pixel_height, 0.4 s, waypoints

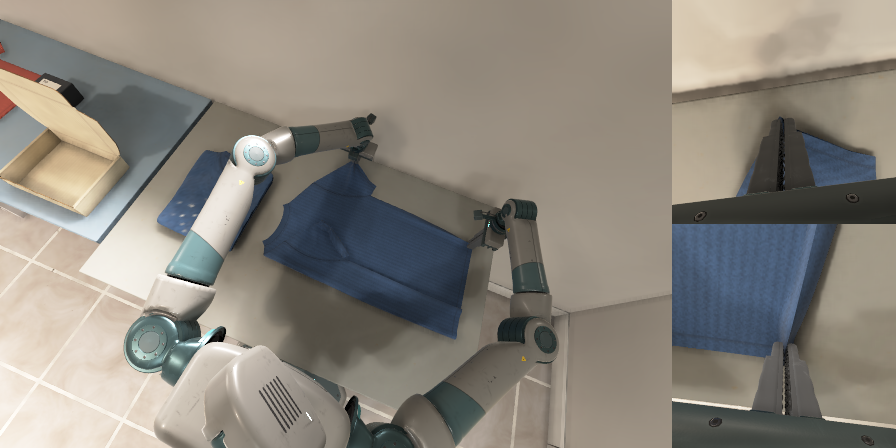R 589 956 382, 0 100 0, 36 0 93, 4. L 172 932 704, 12 94 32, 93 0 -37, 3. Base. Camera 983, 9 90 42, 99 -10 0

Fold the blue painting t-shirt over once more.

R473243043500500500497 L355154106500500500497 B500500500
